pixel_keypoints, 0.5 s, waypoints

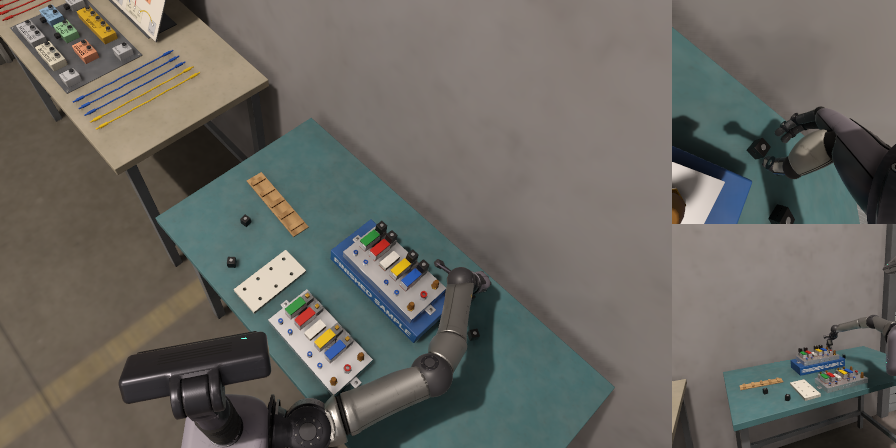R 387 187 1526, -5 51 86, 88 -39 28, 31, tips 13 18 104, 20 61 106, 5 61 105, -8 34 55. Base. Camera 2323, 4 -51 -86

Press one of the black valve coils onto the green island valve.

R646573517626605516643593516t500499501m500500500r499500500
